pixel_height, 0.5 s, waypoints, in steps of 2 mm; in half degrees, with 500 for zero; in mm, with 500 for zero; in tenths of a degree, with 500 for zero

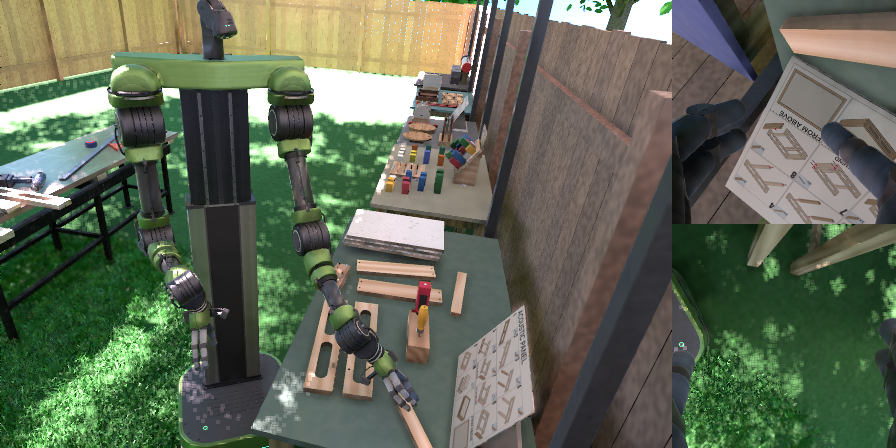R -322 957 993, 19 94 -29, 1 -29 -96, 126, tips 0 -75 146, 12 74 147, -12 74 147. L 261 971 862, 63 47 -61, 38 51 78, 53, tips 0 36 146, 12 -35 147, -12 -34 147. Base. Camera 1867, 3 46 89, 100 -6 0

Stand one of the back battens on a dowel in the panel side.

R207351455 L413397443528552494500t500500500i500500500m500500500
